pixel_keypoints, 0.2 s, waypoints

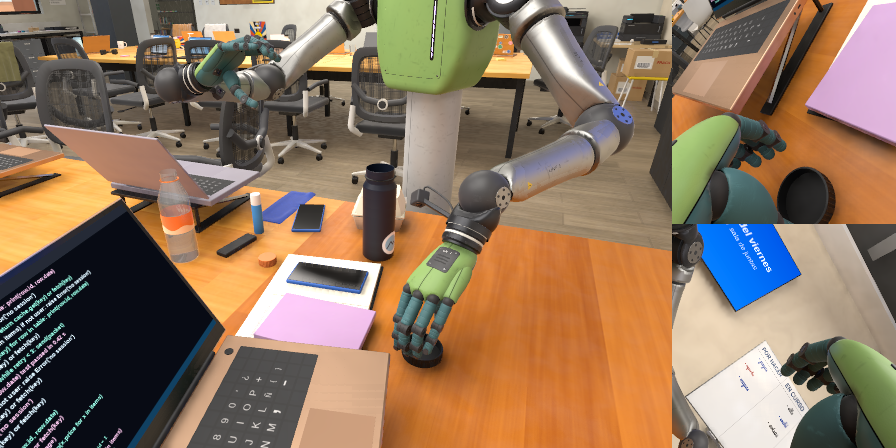R -141 -276 843, 77 54 -35, 46 -84 -29, 82, tips 15 -1 124, 21 95 125, 4 95 125, -13 96 121, -28 96 106. L 131 159 665, -1 93 38, 72 -25 64, 82, tips 15 0 126, 21 -97 126, 4 -97 125, -12 -96 121, -28 -97 106. Camera 489, -2 -89 -45

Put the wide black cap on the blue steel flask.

R385247500417319499436249501t500500500m500500500r500499500l499500500 L588574502602652507564697517t500505498i500504500m500505500r500503500l500501501
